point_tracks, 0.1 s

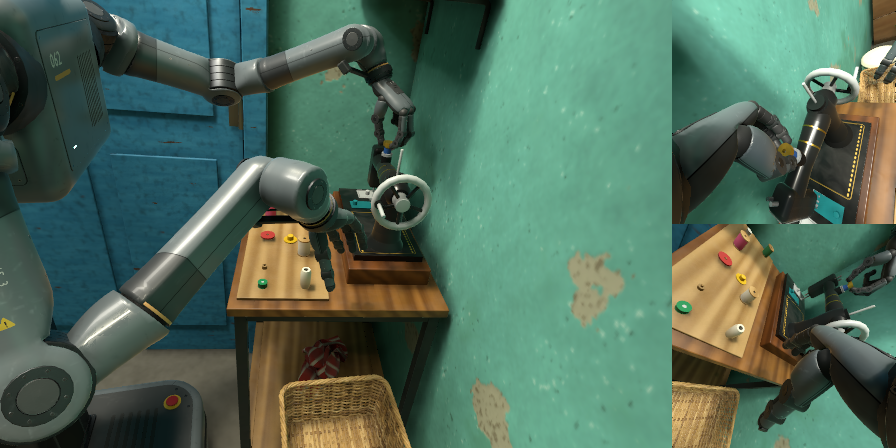R 5 72 699, 25 87 42, 26 -47 84, 96, tips 17 -13 122, 29 106 123, 6 107 125, -18 107 121. L 124 -194 905, -10 85 51, -82 -36 44, 17, tips 18 -30 123, 25 -63 124, 6 -63 124, -13 -40 59. Base. Camera 548, 10 -86 -50
0: (320.4, 203.7, 0.649)
1: (329.0, 282.1, 0.651)
2: (345.1, 246.1, 0.748)
3: (0.017, -0.013, 0.122)
4: (0.029, 0.106, 0.123)
5: (0.006, 0.107, 0.125)
6: (-0.018, 0.107, 0.121)
10: (397.1, 87.7, 0.844)
11: (380.8, 138.3, 0.913)
12: (394.6, 142.5, 0.897)
13: (0.018, -0.030, 0.123)
14: (0.025, -0.063, 0.124)
15: (0.006, -0.063, 0.124)
16: (-0.013, -0.040, 0.059)
base: (0.000, 0.000, 0.000)

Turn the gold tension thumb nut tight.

0: (320.9, 204.0, 0.649)
1: (329.5, 282.4, 0.651)
2: (345.5, 246.4, 0.749)
4: (0.029, 0.106, 0.124)
10: (397.5, 87.2, 0.845)
11: (385.5, 138.5, 0.913)
12: (391.2, 141.6, 0.897)
13: (0.018, -0.033, 0.122)
14: (0.025, -0.061, 0.123)
15: (0.006, -0.061, 0.123)
16: (-0.013, -0.040, 0.060)
